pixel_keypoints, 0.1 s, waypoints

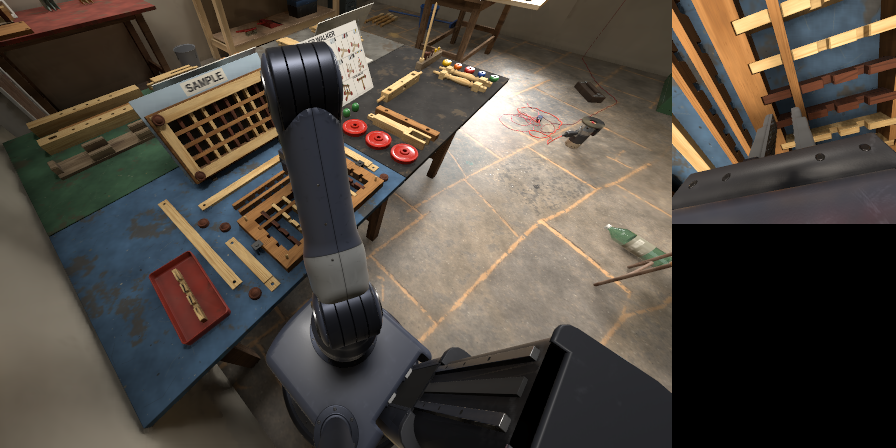R -122 -140 821, 0 57 82, 74 56 -38, 23. Base. Head -46 56. Camera 664, 0 -56 -83

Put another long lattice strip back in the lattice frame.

R444382531445420529455430525 B500500500 E497500
